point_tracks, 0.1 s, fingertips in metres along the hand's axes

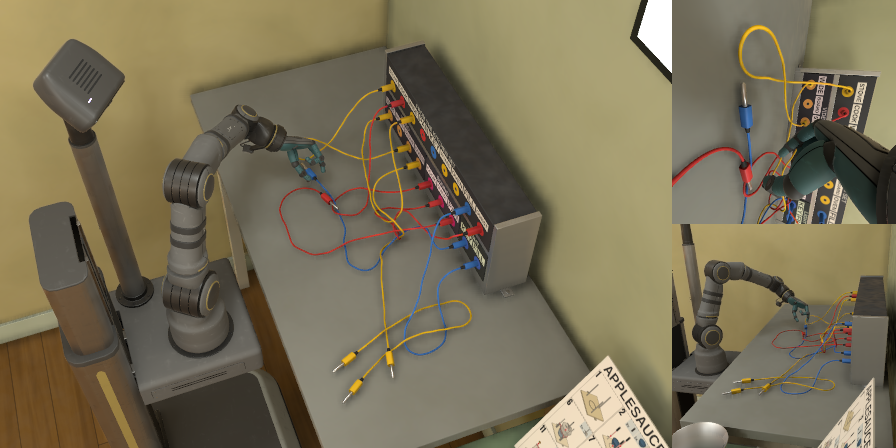R -50 -122 2074, 47 87 17, 77 -50 40, 19, tips 13 18 104, 13 61 106, 5 36 62. Base. Camera 1580, -2 -64 -77
0: (289.9, 127.1, 2.053)
1: (307.7, 175.6, 2.066)
2: (320.3, 167.9, 2.081)
3 thumb: (0.013, 0.018, 0.104)
4 index: (0.013, 0.061, 0.106)
5 middle: (0.005, 0.036, 0.062)
base: (0.000, 0.000, 0.000)

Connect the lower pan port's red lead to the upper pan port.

0: (289.9, 128.2, 2.056)
1: (307.5, 176.7, 2.070)
2: (320.2, 169.0, 2.085)
4 index: (0.013, 0.061, 0.105)
